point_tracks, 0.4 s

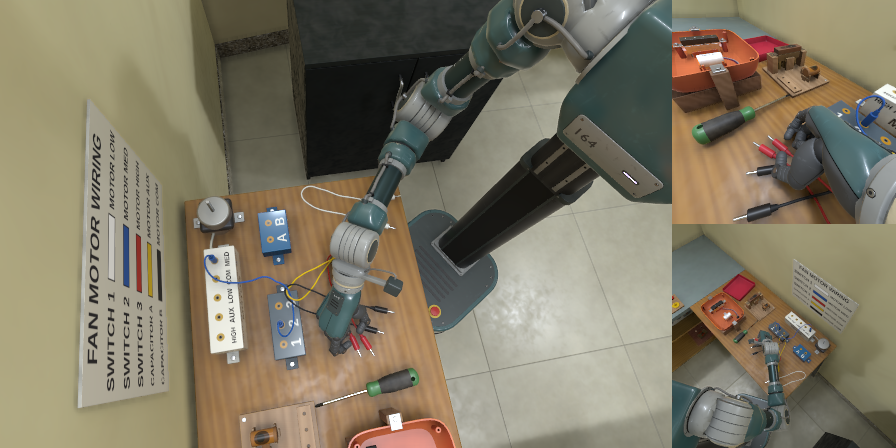R 39 236 821, 33 62 71, -67 69 -28, 10, tips 18 29 107, 18 65 108, 7 44 74, -10 41 66, -21 39 59. Base. Camera 865, 6 -33 -94
0: (334.4, 310.7, 0.736)
1: (358.7, 332.2, 0.825)
2: (349.2, 343.4, 0.817)
3: (0.018, 0.029, 0.107)
4: (0.018, 0.065, 0.108)
5: (0.007, 0.044, 0.074)
6: (-0.010, 0.041, 0.066)
7: (-0.021, 0.039, 0.059)
base: (0.000, 0.000, 0.000)

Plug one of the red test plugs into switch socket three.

0: (333.5, 315.4, 0.748)
1: (356.0, 336.3, 0.839)
2: (345.8, 347.0, 0.831)
3: (0.018, 0.030, 0.107)
4: (0.017, 0.065, 0.108)
6: (-0.010, 0.041, 0.065)
7: (-0.022, 0.040, 0.059)
